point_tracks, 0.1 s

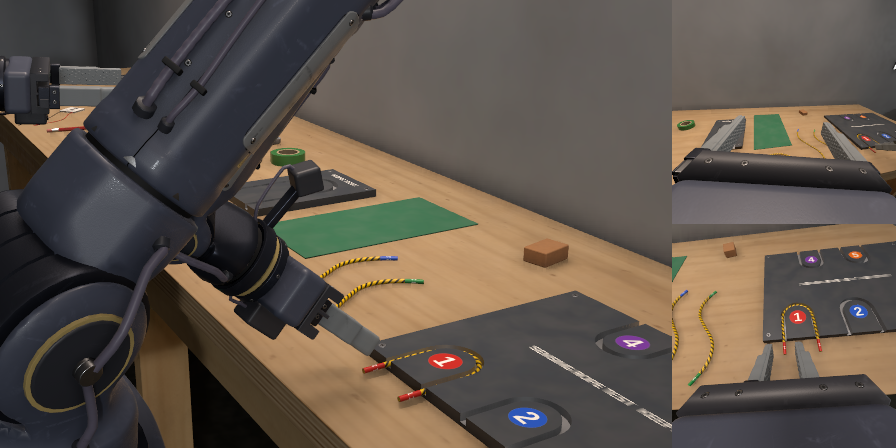R 16 101 857, 66 51 55, 48 28 -83, 31. L -266 -165 1092, 96 -2 28, 27 33 -90, 110. Camera 1282, 0 -95 -32
0: (262.0, 269.6, 0.791)
1: (338.7, 321.1, 0.878)
2: (365.7, 341.5, 0.836)
10: (6.4, 82.8, 1.059)
11: (115.5, 96.2, 1.034)
12: (110.2, 75.0, 1.151)

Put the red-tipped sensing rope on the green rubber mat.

0: (271.0, 277.3, 0.796)
1: (347.3, 328.6, 0.882)
2: (372.3, 347.6, 0.843)
10: (6.6, 82.9, 1.059)
11: (115.8, 96.3, 1.034)
12: (110.4, 75.1, 1.151)
